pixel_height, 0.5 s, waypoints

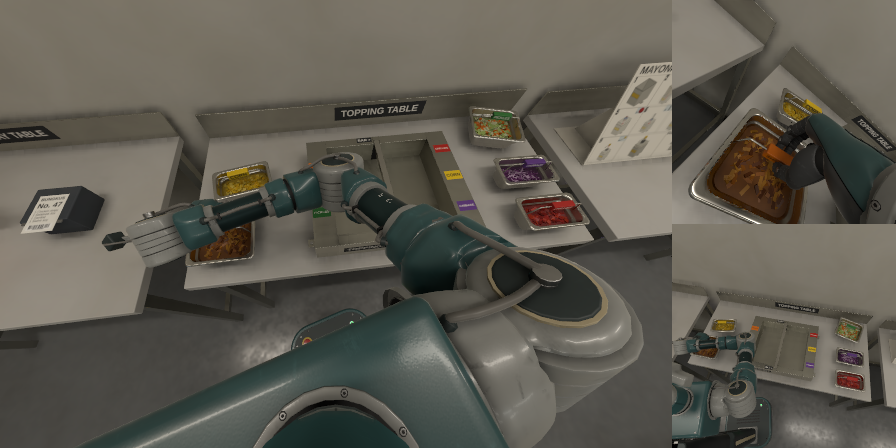R -311 528 245, -1 100 3, -13 -3 99, 13, tips 15 31 124, 24 59 125, 6 59 125, -10 41 61, -21 40 56. Base. Camera 621, 0 90 44, 100 0 0

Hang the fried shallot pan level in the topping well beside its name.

R209219135500500500488t503522492i498490496m500490495r499501495l500501497
